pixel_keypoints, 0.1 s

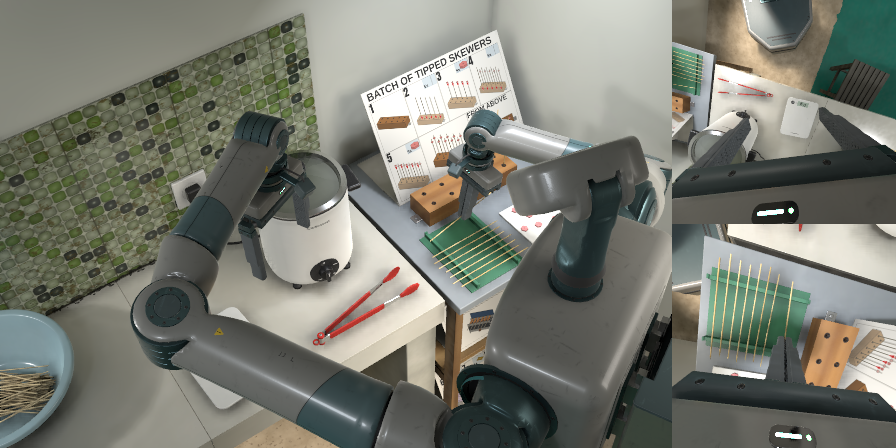R 306 -27 1969, -4 67 74, -61 -60 51, 1. L -97 39 1480, 8 68 73, -53 65 -55, 128. Base. Camera 1518, -8 -67 -74

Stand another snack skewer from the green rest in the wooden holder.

R632405487633446498628442495 L436461500421573500468491500 B500500500
